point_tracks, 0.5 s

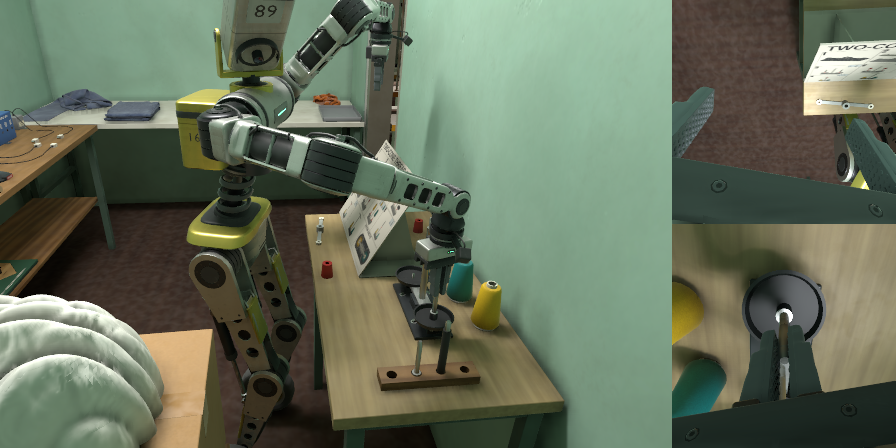R 222 142 1009, -3 90 44, -91 16 -38, 9. L 138 -456 1507, -2 90 44, -15 43 -89, 110. Base. Camera 689, 2 -90 -44
0: (443.9, 239.5, 0.957)
1: (442.3, 286.7, 1.015)
2: (431.3, 289.5, 1.004)
10: (380.0, 43.2, 1.454)
11: (376.0, 86.0, 1.450)
12: (378.9, 79.4, 1.565)
base: (0.000, 0.000, 0.000)

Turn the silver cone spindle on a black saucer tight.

0: (443.9, 238.6, 0.958)
1: (441.1, 288.6, 1.006)
2: (432.4, 285.7, 1.016)
10: (379.9, 43.2, 1.455)
11: (376.0, 86.1, 1.450)
12: (378.9, 79.4, 1.565)
